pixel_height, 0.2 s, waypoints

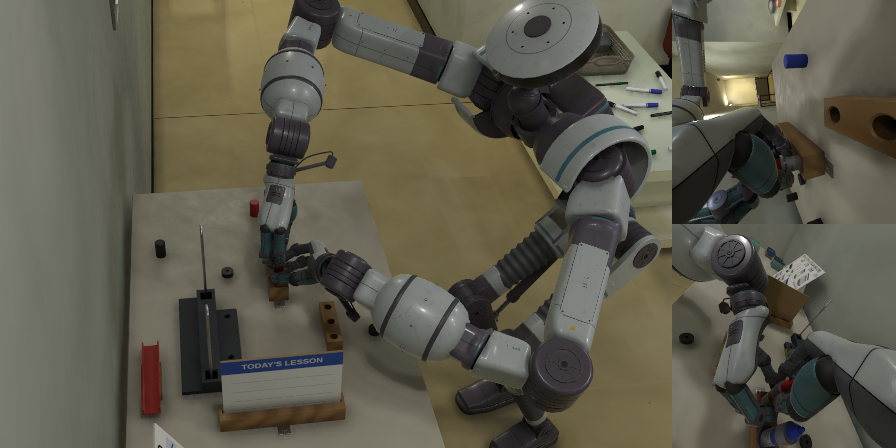R -77 1261 1486, -1 100 0, -29 -1 -96, 16, tips 21 40 153, 34 77 155, 9 75 154. L -74 1313 1482, -82 53 23, -27 0 -96, 16, tips 21 -40 153, 34 -78 154, 9 -75 155. Base. Camera 1384, 2 62 78, 100 -4 0

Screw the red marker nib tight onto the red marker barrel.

R278252122500530499485t501514496i498492498m499495498 L279271071500500500485t502486496i499508498m500506497 B500500500
